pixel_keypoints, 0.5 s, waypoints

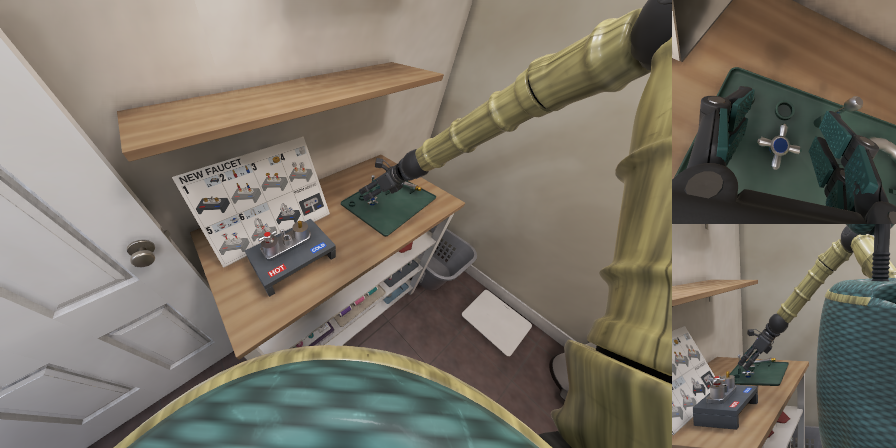R 139 -136 884, -46 20 86, 70 -51 50, 70. Base. Head 3 46. Camera 616, 0 -70 -72

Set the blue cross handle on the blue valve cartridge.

R555430506529454509541441502
